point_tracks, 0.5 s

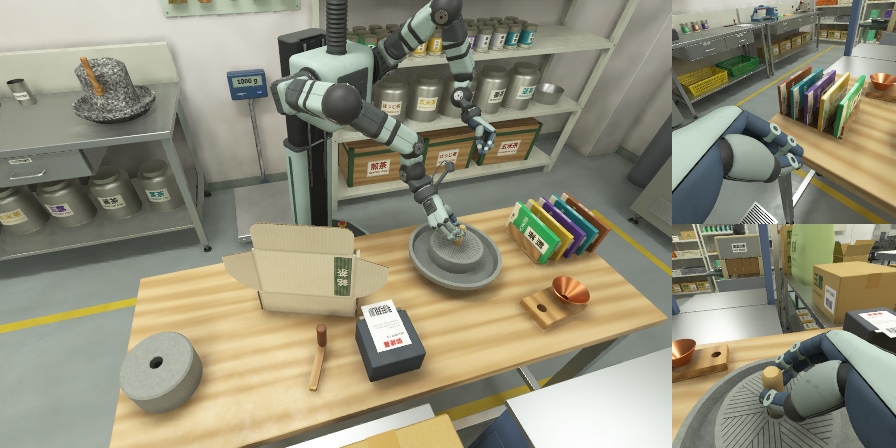R 325 18 883, 76 59 26, -25 64 -73, 14, tips 13 25 104, 20 52 105, 5 52 105, -9 36 47. L 481 -240 1110, -19 98 0, -96 -19 20, 0, tips 13 -37 104, 20 -44 106, 5 -42 105, -8 -35 51. Base. Camera 747, 0 -73 -68
0: (427.1, 202.2, 0.852)
1: (458.5, 225.8, 0.896)
2: (458.7, 234.3, 0.871)
3: (0.013, 0.025, 0.104)
4: (0.020, 0.052, 0.105)
5: (0.005, 0.052, 0.105)
6: (-0.009, 0.036, 0.047)
10: (487.9, 114.5, 1.110)
11: (477.6, 149.7, 1.112)
12: (484.0, 150.6, 1.108)
13: (0.013, -0.037, 0.104)
14: (0.020, -0.044, 0.106)
15: (0.005, -0.042, 0.105)
16: (-0.008, -0.035, 0.051)
base: (0.000, 0.000, 0.000)

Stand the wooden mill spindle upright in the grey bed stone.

0: (426.0, 205.9, 0.861)
1: (457.2, 230.9, 0.899)
2: (457.3, 235.9, 0.885)
3: (0.013, 0.039, 0.100)
4: (0.019, 0.046, 0.103)
5: (0.004, 0.044, 0.102)
13: (0.013, -0.041, 0.103)
14: (0.020, -0.042, 0.105)
15: (0.005, -0.040, 0.104)
